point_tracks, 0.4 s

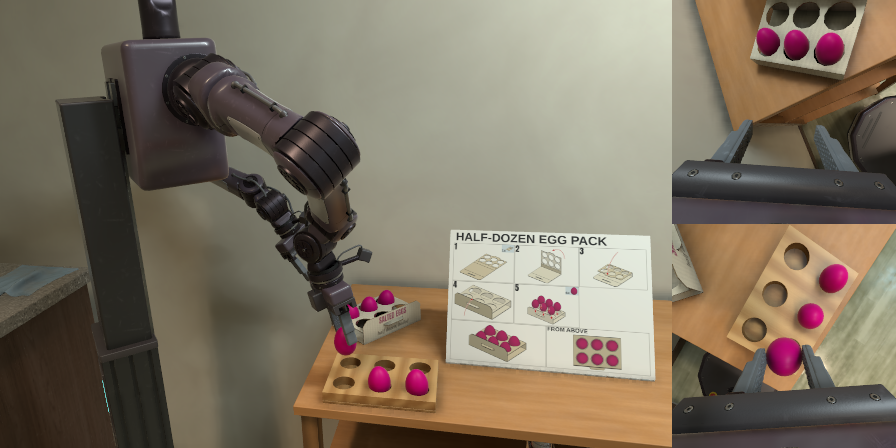R 19 222 1104, 28 91 31, 40 18 -90, 42. L -50 116 1475, 57 78 25, -58 60 -55, 74. Base. Camera 677, -5 -95 -31
0: (327.6, 280.6, 1.066)
1: (338.3, 327.0, 1.132)
2: (351.0, 338.2, 1.075)
10: (290.5, 231.2, 1.445)
11: (306.1, 277.0, 1.449)
12: (326.8, 254.7, 1.501)
base: (0.000, 0.000, 0.000)

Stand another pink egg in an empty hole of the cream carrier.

0: (337.6, 270.9, 1.097)
1: (343.0, 315.6, 1.166)
2: (361.9, 323.6, 1.120)
10: (290.8, 231.2, 1.445)
11: (306.3, 277.0, 1.449)
12: (327.1, 254.8, 1.501)
